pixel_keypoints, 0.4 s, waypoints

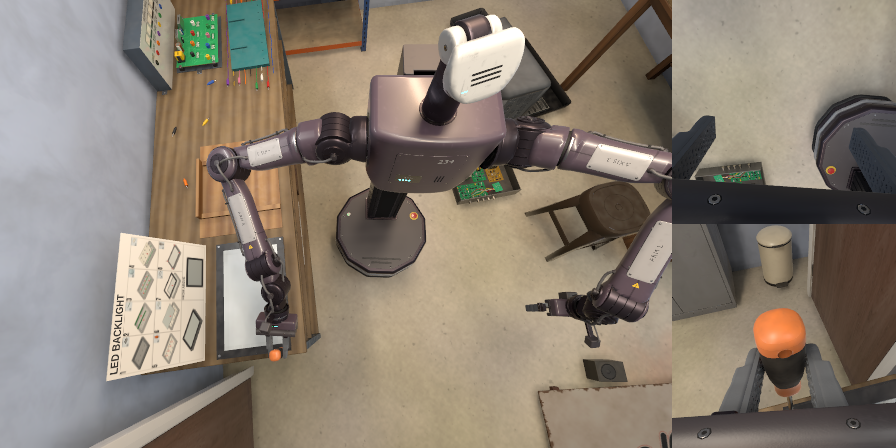R -171 378 880, -3 96 28, -100 -5 4, 32. L 674 269 948, 3 29 96, -100 -3 4, 110. Base. Camera 1903, -3 -29 -96

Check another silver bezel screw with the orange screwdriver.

R439637500444690502438689500 L738624500689624500731626500 B500500500
